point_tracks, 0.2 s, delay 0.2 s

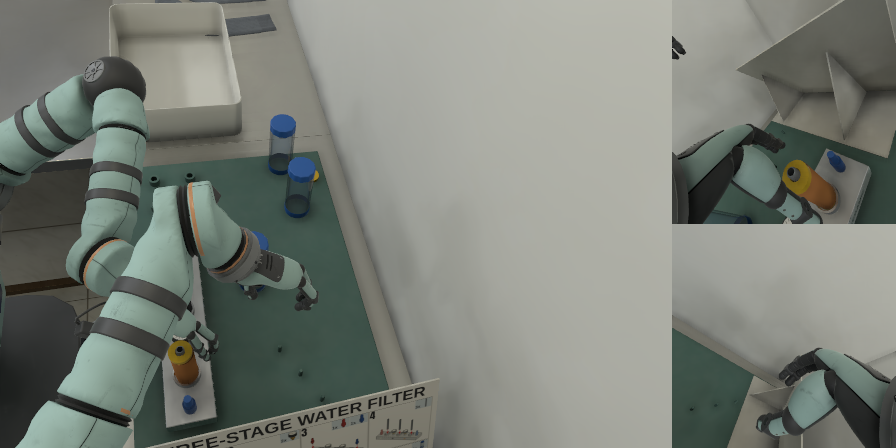R -79 97 687, -14 56 82, 99 12 8, 50, tips 13 8 105, 17 71 106, 4 70 106. L -251 199 819, -16 68 72, -98 -19 -4, 81, tips 13 11 103, 17 -85 105, 3 -89 105. Base. Camera 985, 14 -57 -81
0: (280.6, 248.9, 0.589)
1: (249.7, 292.4, 0.684)
2: (301.9, 298.2, 0.690)
3: (0.013, 0.008, 0.105)
4: (0.017, 0.071, 0.106)
5: (0.004, 0.070, 0.106)
10: (173.2, 305.4, 0.733)
11: (147.1, 341.6, 0.817)
12: (209.5, 353.1, 0.821)
13: (0.013, 0.011, 0.103)
14: (0.017, -0.085, 0.105)
15: (0.003, -0.089, 0.105)
base: (0.000, 0.000, 0.000)

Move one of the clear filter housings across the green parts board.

0: (280.5, 248.6, 0.589)
1: (249.6, 292.3, 0.684)
2: (301.8, 298.0, 0.690)
10: (194.5, 261.3, 0.746)
11: (170.9, 301.2, 0.832)
12: (223.7, 312.0, 0.835)
13: (0.013, 0.000, 0.104)
14: (0.017, -0.083, 0.105)
15: (0.003, -0.080, 0.105)
